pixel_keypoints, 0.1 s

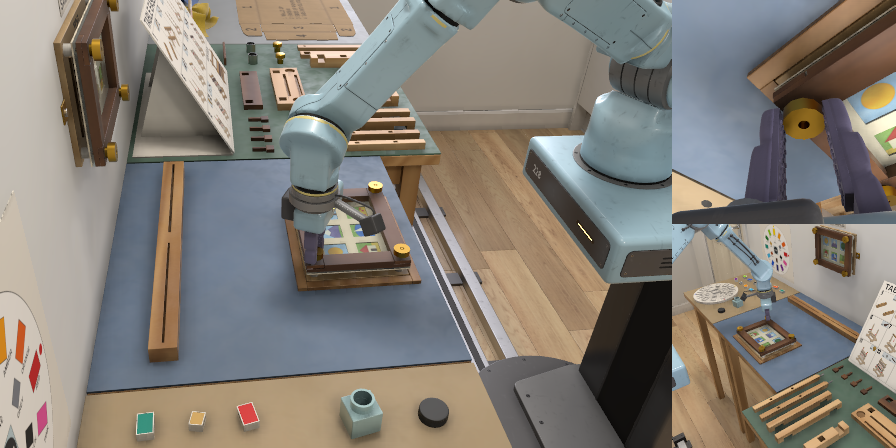R -35 42 972, -6 83 56, 29 -53 80, 23. Base. Camera 640, 6 -82 -56

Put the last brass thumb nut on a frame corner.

R475435502464548506481533497 B500500500
